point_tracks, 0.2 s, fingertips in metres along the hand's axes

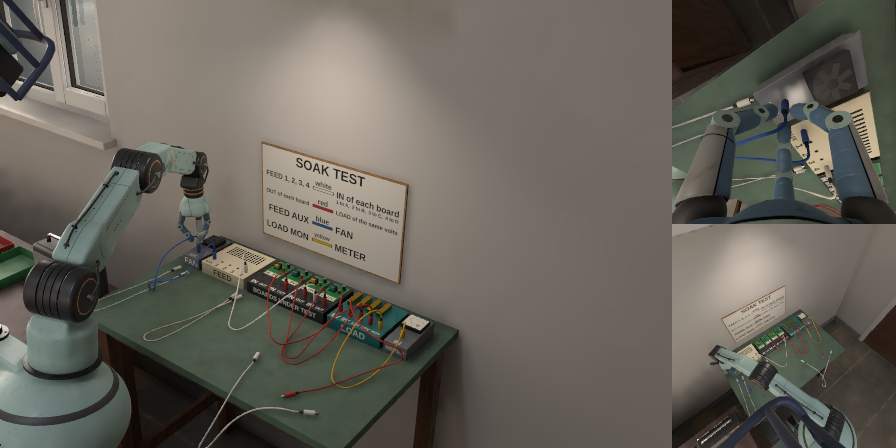R -432 45 2206, -2 89 45, 100 6 -7, 18, tips 0 -17 146, 14 9 146, -14 8 146. Base. Camera 1131, 3 -89 -45
0: (193.6, 202.4, 2.152)
1: (190.2, 237.0, 2.207)
2: (202.1, 237.7, 2.205)
3 thumb: (0.000, -0.017, 0.146)
4 index: (0.014, 0.009, 0.146)
5 middle: (-0.014, 0.008, 0.146)
base: (0.000, 0.000, 0.000)

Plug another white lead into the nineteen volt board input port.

0: (193.6, 202.5, 2.152)
1: (188.4, 236.9, 2.208)
2: (203.9, 237.9, 2.204)
3 thumb: (0.000, -0.021, 0.147)
4 index: (0.024, 0.015, 0.148)
5 middle: (-0.016, 0.010, 0.146)
